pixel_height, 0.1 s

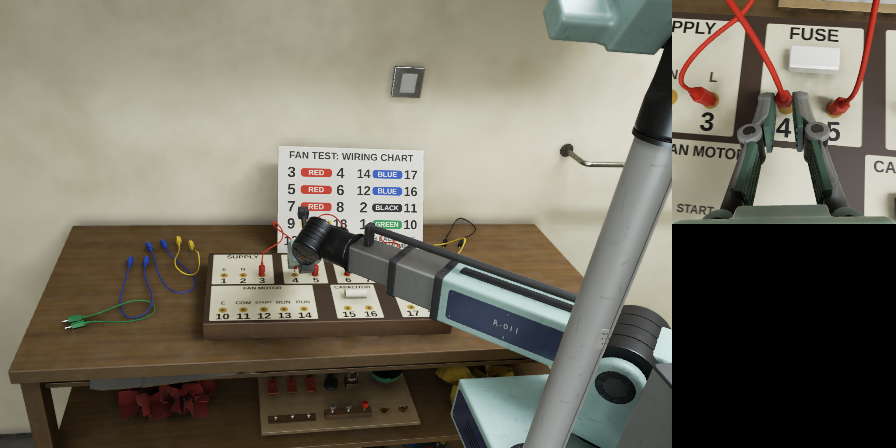R -26 791 1208, -17 72 67, 97 0 25, 14. Base. Camera 884, 4 49 87, 100 -9 0

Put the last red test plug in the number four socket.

R295265083500500500486
